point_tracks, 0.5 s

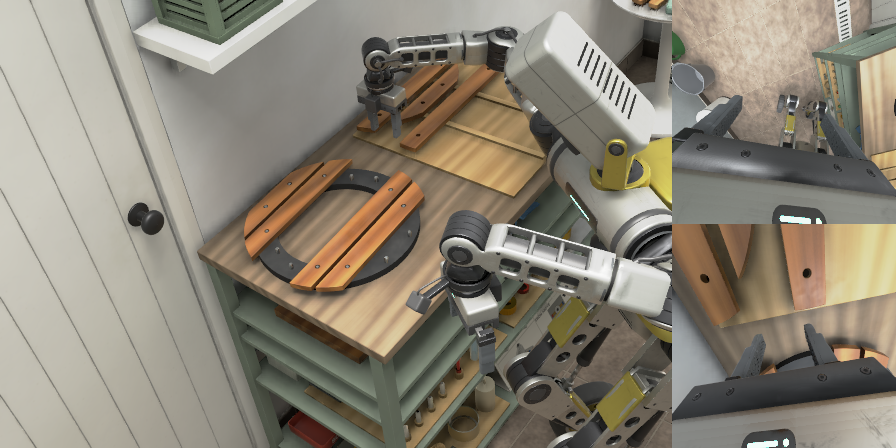R 120 -231 2099, 14 72 67, 78 34 -53, 55. L 206 171 1322, 14 72 68, -26 -63 73, 110. Base. Camera 1349, -14 -72 -68
0: (379.3, 86.0, 2.018)
1: (372.1, 123.0, 2.119)
2: (397.5, 131.7, 2.079)
10: (467.3, 281.7, 1.241)
11: (454.8, 305.3, 1.369)
12: (487.0, 367.3, 1.274)
base: (0.000, 0.000, 0.000)

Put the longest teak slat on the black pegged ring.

0: (426.5, 64.3, 2.072)
1: (417.8, 101.3, 2.173)
2: (443.0, 109.4, 2.133)
10: (467.4, 281.6, 1.241)
11: (454.9, 305.2, 1.369)
12: (487.0, 367.3, 1.274)
